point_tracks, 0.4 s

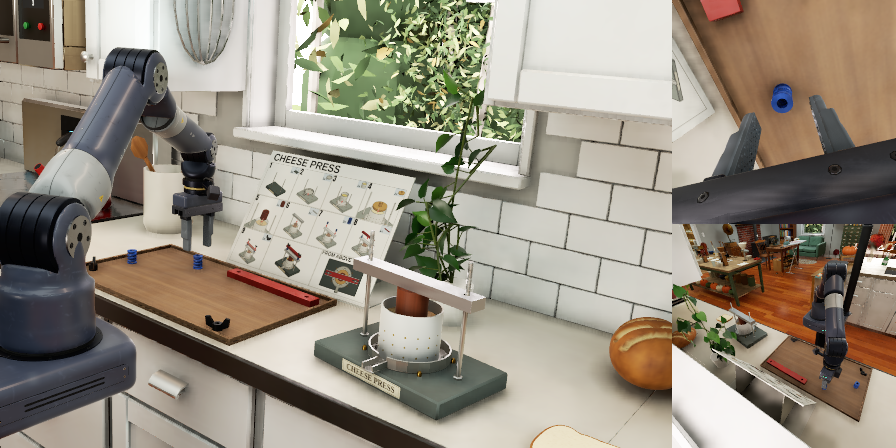R -320 44 1693, -6 97 24, -63 15 -76, 49. Base. Camera 539, 7 -97 -24
0: (197.0, 191.4, 1.663)
1: (207.7, 239.7, 1.719)
2: (184.5, 244.8, 1.667)
base: (0.000, 0.000, 0.000)

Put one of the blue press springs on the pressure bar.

0: (197.4, 193.5, 1.663)
1: (206.3, 242.2, 1.714)
2: (186.8, 246.5, 1.671)
